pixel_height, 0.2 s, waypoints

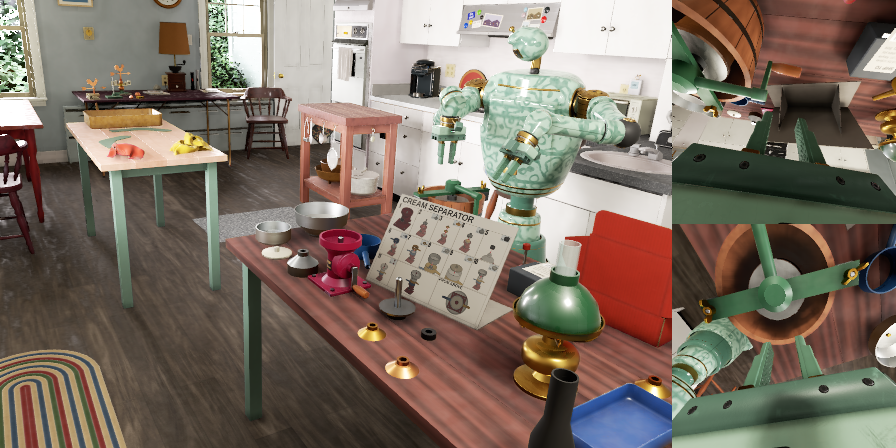R 398 410 1920, -1 100 0, -93 -1 -37, 32. L 530 412 1710, -54 81 -23, 37 -1 -93, 33. Base. Camera 709, 1 32 95, 100 -4 0

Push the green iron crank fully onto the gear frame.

done
